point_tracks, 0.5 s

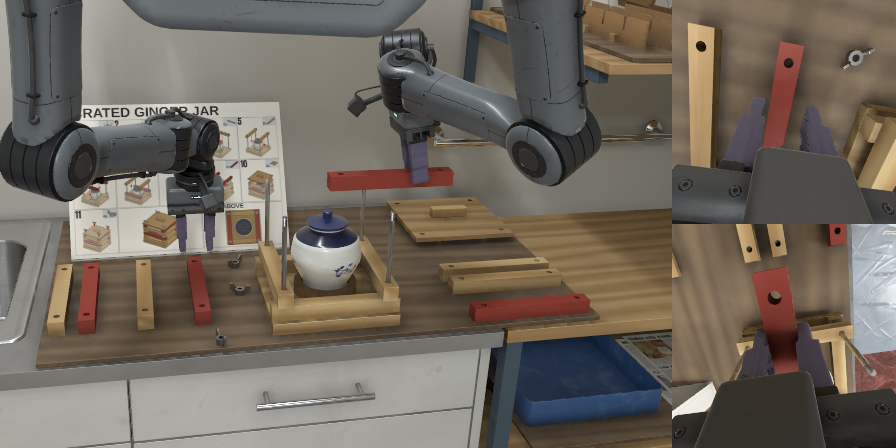R 137 -88 1382, 14 90 41, 23 37 -90, 25. L -250 32 1443, -8 84 53, 97 -5 23, 36. Base. Camera 680, 4 -92 -38
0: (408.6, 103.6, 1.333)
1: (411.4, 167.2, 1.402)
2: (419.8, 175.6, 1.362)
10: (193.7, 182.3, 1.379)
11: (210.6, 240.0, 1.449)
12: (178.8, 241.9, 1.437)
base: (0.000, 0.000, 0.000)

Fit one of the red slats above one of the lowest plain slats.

0: (343.7, 100.3, 1.332)
1: (351.2, 166.3, 1.390)
2: (354.1, 170.1, 1.372)
10: (193.8, 182.2, 1.379)
11: (210.8, 239.8, 1.449)
12: (179.0, 241.7, 1.437)
